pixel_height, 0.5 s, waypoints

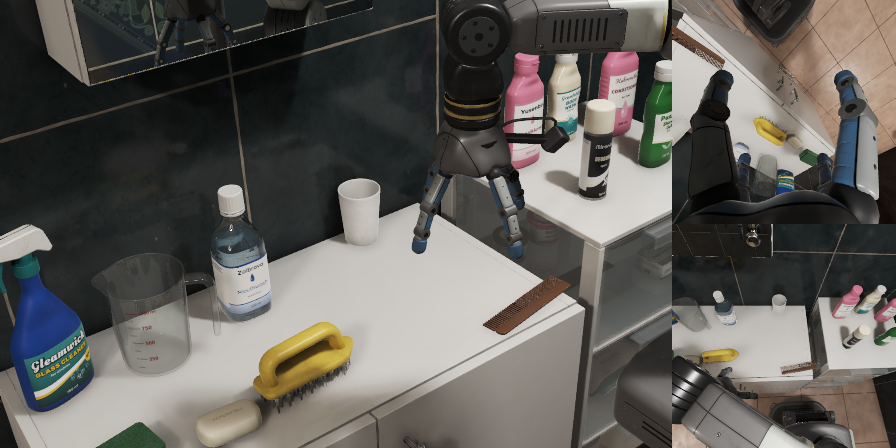R 120 522 851, 0 100 0, -83 0 -55, 126, tips 0 -73 123, 72 0 123, 0 72 123, -72 0 123. Camera 838, -3 52 85, 100 6 0

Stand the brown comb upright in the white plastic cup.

R461228296500518500480t500514499i487500499m500487499r513500499
